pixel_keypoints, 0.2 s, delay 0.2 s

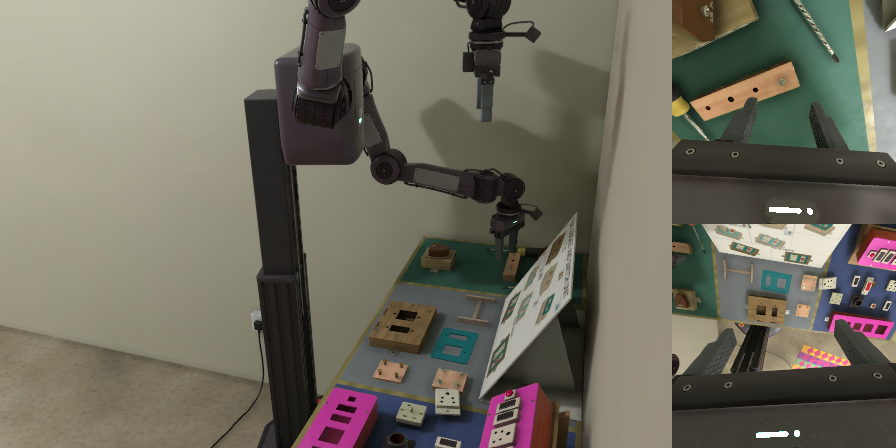R 302 -234 1216, 6 92 38, -15 39 -91, 110. L 505 85 1775, 5 92 39, -74 29 -60, 58. Base. Camera 870, -6 -92 -38

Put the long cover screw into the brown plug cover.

R648237500644318500648338500 L675498501670557506676551495
